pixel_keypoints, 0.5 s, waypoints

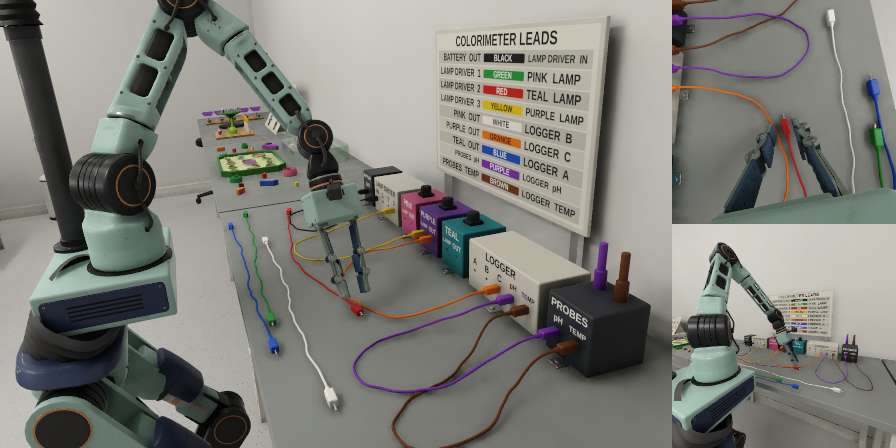R 31 112 968, 26 96 -6, -89 21 -39, 30. Base. Camera 1266, -7 -94 -33

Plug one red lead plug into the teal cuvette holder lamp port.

R501516508528603507505613508
